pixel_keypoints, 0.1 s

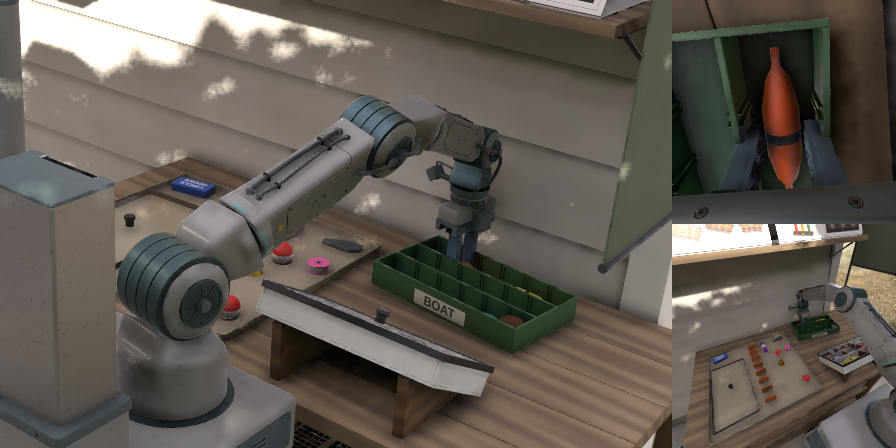R 223 68 1994, -7 91 41, 70 -24 67, 31. Base. Camera 895, 7 -91 -41

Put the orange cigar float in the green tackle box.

R628436490610534491629523491 B500500500
